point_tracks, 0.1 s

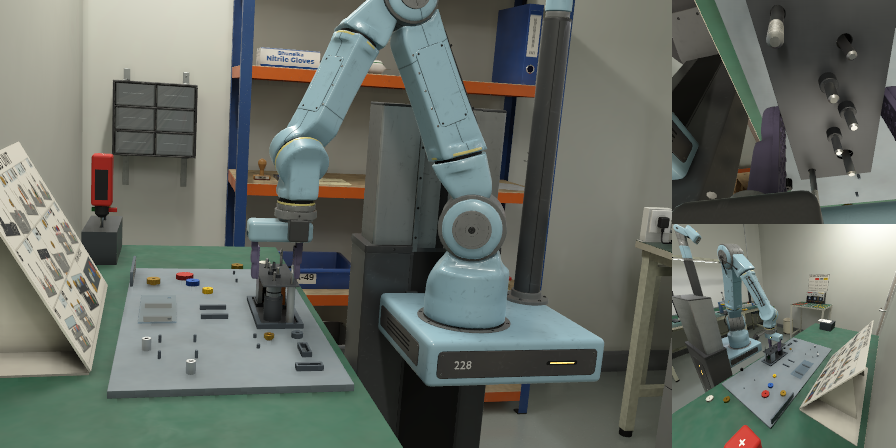R -73 79 1224, -7 98 18, -97 -2 -23, 57. Base. Camera 383, 6 -98 -18
0: (295.4, 199.7, 1.202)
1: (313.7, 270.3, 1.233)
2: (268.7, 269.9, 1.215)
base: (0.000, 0.000, 0.000)

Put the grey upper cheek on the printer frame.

0: (295.3, 199.7, 1.202)
1: (318.0, 270.3, 1.234)
2: (264.2, 269.9, 1.213)
